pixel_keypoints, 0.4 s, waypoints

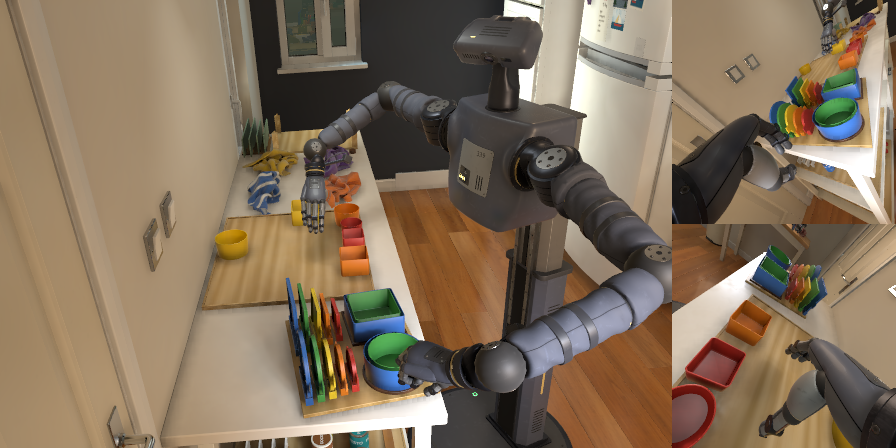R -46 -11 1764, 6 89 44, -6 45 -89, 96, tips 15 -15 122, 21 108 123, 4 109 124, -12 109 120, -28 107 101. L 152 286 1021, -13 72 69, 72 54 -43, 22, tips 15 -28 124, 24 -65 125, 6 -65 125, -10 -41 66, -21 -39 60. Base. Camera 894, -5 -89 -45

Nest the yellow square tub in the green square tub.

R471417572474457568472479572t500500500i500500500m500500500l500500500 L599678500591745501574725499t500500500i500500500m500500500r500500500l500500500
